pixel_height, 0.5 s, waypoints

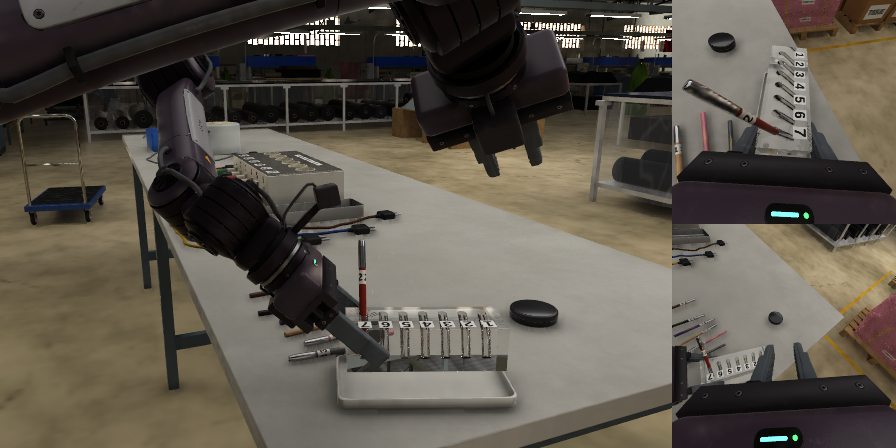R 160 80 532, 42 62 66, 91 -33 -27, 27. L 39 290 587, 74 67 1, 2 0 -100, 60. Camera 349, 0 26 97, 100 0 0

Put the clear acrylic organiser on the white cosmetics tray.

R510155269 L371355037500500498490
